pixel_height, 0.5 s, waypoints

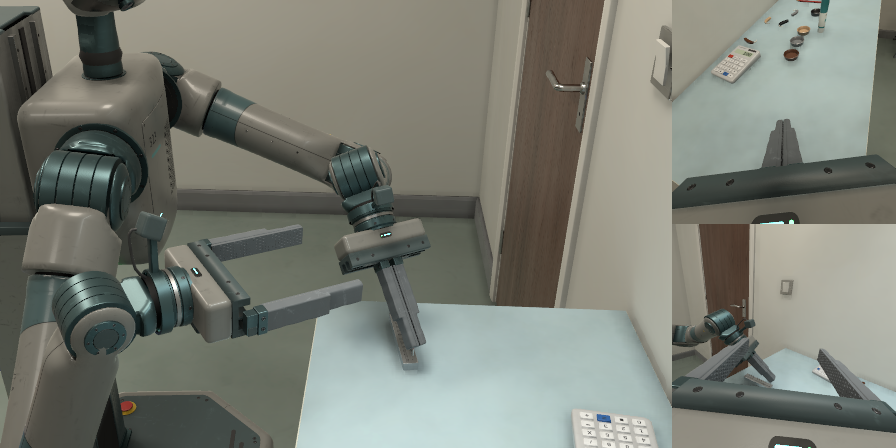R -21 444 732, 86 7 51, 51 3 -86, 128. L 107 637 841, 30 71 -63, -90 0 -43, 1. Camera 687, 0 47 88, 100 1 0

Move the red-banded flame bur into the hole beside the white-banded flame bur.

R319262243500500500500 L413342043500500500499
